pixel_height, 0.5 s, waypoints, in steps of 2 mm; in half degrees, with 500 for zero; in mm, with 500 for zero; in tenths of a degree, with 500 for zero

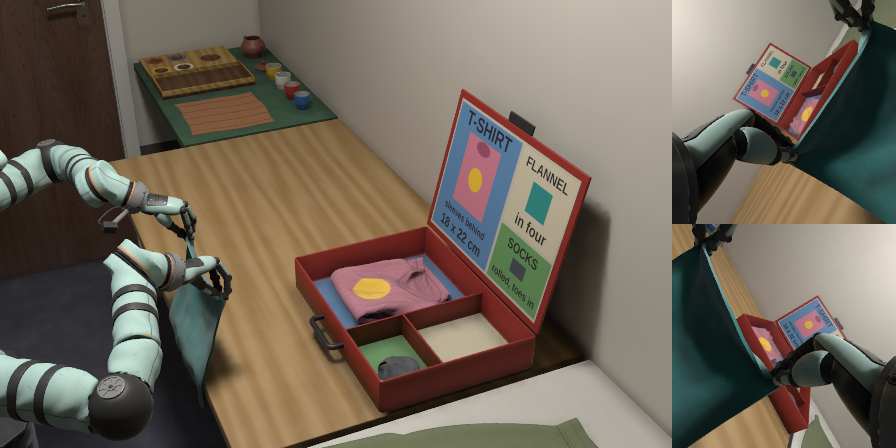R -230 922 1312, 36 92 15, 67 -37 65, 0, tips 11 36 105, 18 42 105, 3 43 107. L -315 921 1518, 37 92 15, -93 37 -1, 0, tips 14 -34 106, 18 -43 106, 3 -38 105. Base. Camera 1882, -1 51 86, 100 2 0

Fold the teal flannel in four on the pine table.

R242296470501500497500t508540474i495472483m502484490 L209237471501500497500t504459473i496528483m502513490 B500500500
